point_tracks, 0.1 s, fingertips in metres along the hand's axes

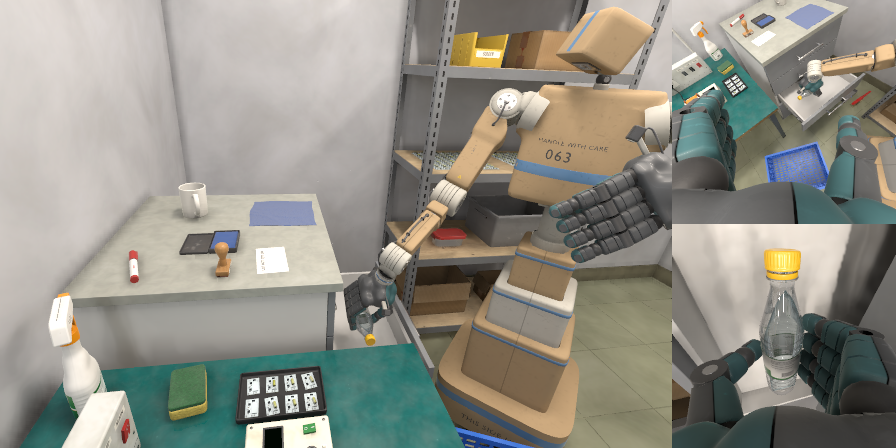R 88 305 1175, -32 77 55, -94 -21 -26, 52, tips 0 -43 180, 43 34 183, 14 34 183, -14 34 183, -43 34 183. L 452 -8 679, -77 39 51, 46 -22 86, 156, tips 0 97 180, 43 -93 183, 14 -93 183, -14 -93 183, -43 -93 183. Camera 1362, 4 -91 -42
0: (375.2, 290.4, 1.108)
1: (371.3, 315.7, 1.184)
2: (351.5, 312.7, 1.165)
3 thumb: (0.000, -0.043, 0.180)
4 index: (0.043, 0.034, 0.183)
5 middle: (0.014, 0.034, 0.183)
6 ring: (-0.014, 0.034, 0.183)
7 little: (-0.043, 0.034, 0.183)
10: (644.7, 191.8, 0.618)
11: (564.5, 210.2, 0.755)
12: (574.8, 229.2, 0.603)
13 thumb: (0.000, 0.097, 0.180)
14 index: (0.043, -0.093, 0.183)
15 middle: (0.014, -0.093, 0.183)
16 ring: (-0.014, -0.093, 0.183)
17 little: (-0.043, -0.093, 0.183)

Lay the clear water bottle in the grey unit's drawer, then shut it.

0: (374.6, 295.4, 1.115)
1: (368.8, 319.9, 1.189)
2: (353.1, 317.6, 1.174)
3 thumb: (0.000, -0.032, 0.178)
4 index: (0.043, 0.029, 0.182)
5 middle: (0.014, 0.029, 0.182)
6 ring: (-0.014, 0.029, 0.182)
7 little: (-0.043, 0.029, 0.182)
10: (644.9, 191.9, 0.618)
11: (564.7, 210.2, 0.755)
12: (574.8, 229.1, 0.603)
